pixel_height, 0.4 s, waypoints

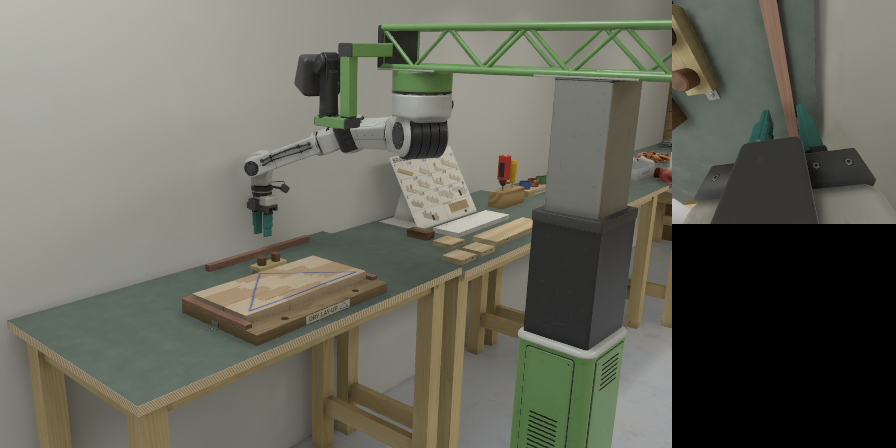R -233 595 2102, -1 100 0, -75 0 66, 36. Base. Camera 677, 0 26 97, 100 -1 0

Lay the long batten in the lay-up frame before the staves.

R262230082500500500500 B506498499
